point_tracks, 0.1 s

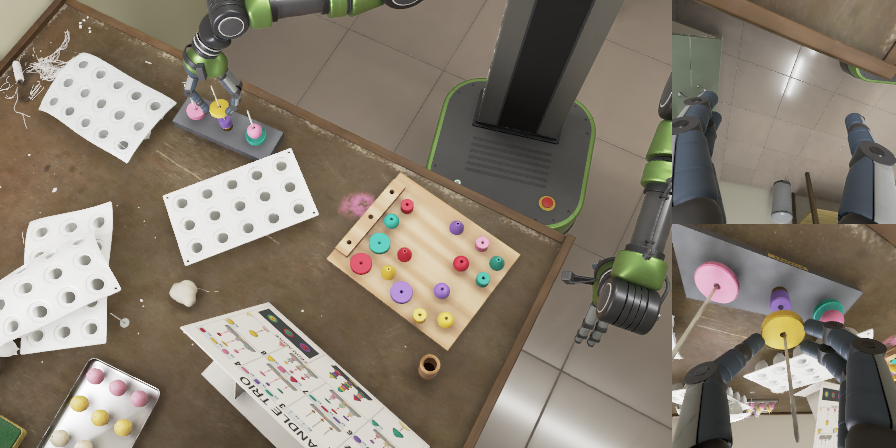R -256 -256 1466, 9 66 75, 99 0 -12, 38, tips 0 -29 146, 12 28 147, -12 24 146. L 483 147 1276, 6 38 93, 28 -90 35, 126, tips 0 75 145, 12 -74 147, -12 -74 147. Camera 1357, -6 -38 -92
0: (203.9, 58.7, 1.377)
1: (204.1, 105.5, 1.470)
2: (230.1, 104.8, 1.463)
3: (0.000, -0.029, 0.146)
4: (0.012, 0.028, 0.147)
5: (-0.012, 0.024, 0.146)
10: (611.6, 282.3, 1.165)
11: (596.8, 265.5, 1.301)
12: (585.4, 337.9, 1.251)
13: (0.000, 0.075, 0.145)
14: (0.012, -0.074, 0.147)
15: (-0.012, -0.074, 0.147)

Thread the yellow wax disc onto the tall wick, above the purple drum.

0: (208.8, 67.2, 1.411)
1: (211.3, 113.3, 1.500)
2: (230.1, 112.9, 1.496)
3: (0.000, -0.026, 0.145)
4: (0.012, 0.024, 0.146)
10: (611.5, 282.3, 1.165)
11: (596.7, 265.5, 1.301)
12: (585.3, 338.0, 1.251)
